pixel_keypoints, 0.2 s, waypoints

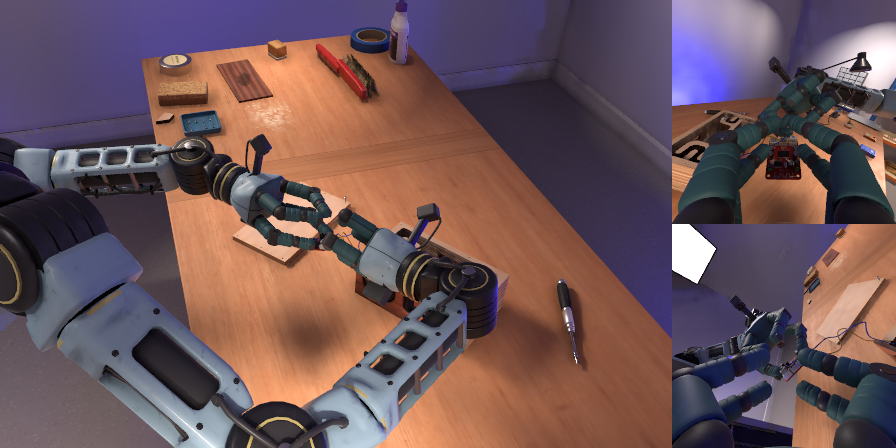R -1 15 914, -70 -33 63, 49 42 76, 23, tips 19 -19 109, 19 20 109, -19 19 109, -19 -20 109. L -26 2 929, 84 41 -36, -51 34 -79, 5, tips 19 11 129, 19 -10 129, -19 -23 132, -19 22 132. Camera 779, 2 -77 -64

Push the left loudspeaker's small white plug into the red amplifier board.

R562567495492505505506532501t500500500i500500500m500500500r500500500 L412451500476504502484497498t500500500i500500500m500514496r500486496
